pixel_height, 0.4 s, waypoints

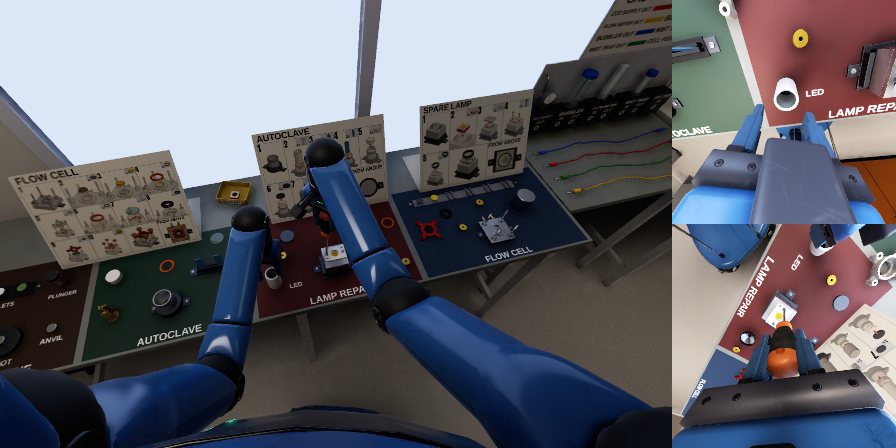R -24 670 472, 0 100 -1, -87 0 49, 31. L -187 797 406, -1 100 0, 99 1 -10, 56. Base. Camera 910, 0 82 57, 100 0 0

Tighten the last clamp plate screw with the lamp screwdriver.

R326223237500611499469 L267268112 B500500500
